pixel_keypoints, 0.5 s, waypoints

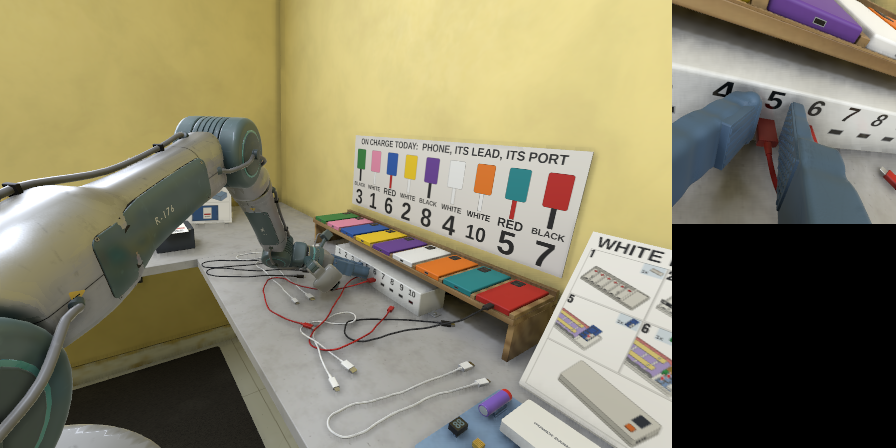R 77 133 917, 91 27 32, 28 16 -95, 18. Base. Camera 426, 4 -96 -28

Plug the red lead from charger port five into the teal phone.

R474523462513536471519544457 B500500500
